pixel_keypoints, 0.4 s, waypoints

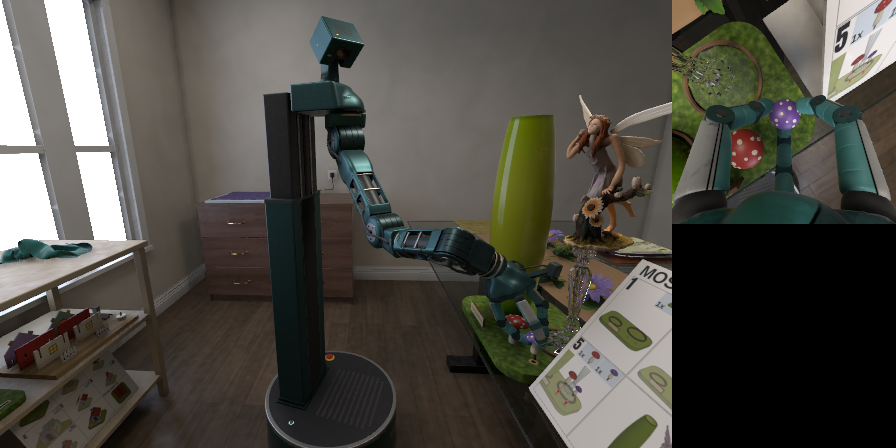R 401 228 641, 42 90 -11, -87 37 -33, 25, tips 0 -24 152, 22 13 152, -12 7 152. Base. Camera 458, -2 -97 -24

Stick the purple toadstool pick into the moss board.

R670590501701666500691677507t500509497i488493495m510496495 B500500500
